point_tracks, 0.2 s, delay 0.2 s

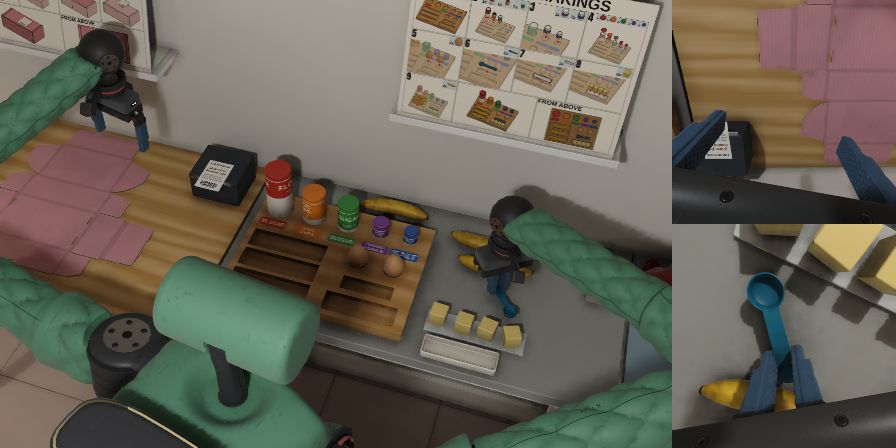R 339 131 1694, 0 68 73, -95 23 -22, 16. L -451 -187 1699, -1 68 73, -85 -39 35, 110. Camera 1359, 1 -68 -73
0: (505.0, 247.7, 1.607)
1: (503.9, 283.4, 1.698)
2: (488.6, 287.6, 1.691)
10: (109.7, 88.5, 1.612)
11: (97.8, 123.8, 1.722)
12: (144.6, 145.2, 1.677)

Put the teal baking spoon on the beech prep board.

0: (507.6, 247.9, 1.606)
1: (503.3, 285.2, 1.694)
2: (493.8, 285.4, 1.694)
10: (109.8, 88.5, 1.612)
11: (97.8, 123.8, 1.722)
12: (144.6, 145.2, 1.677)
